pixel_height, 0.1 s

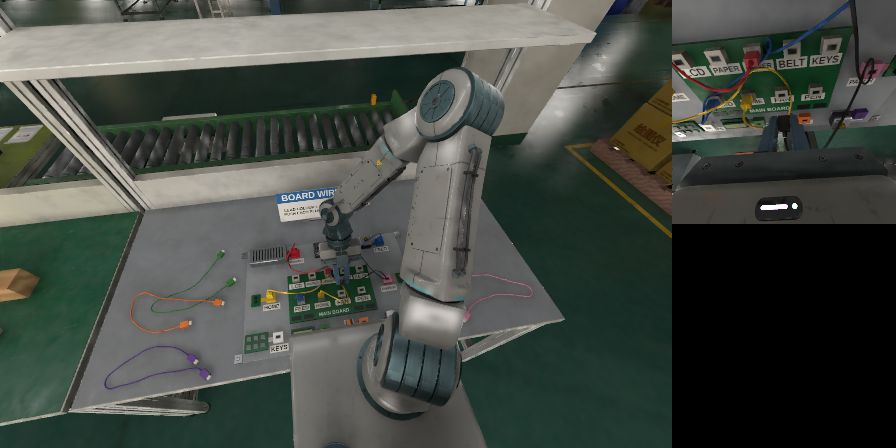R 18 700 334, 8 90 -42, 99 0 17, 16. Base. Camera 801, 0 79 61, 100 0 0

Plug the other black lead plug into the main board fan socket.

R340282080488500499484 B500500500
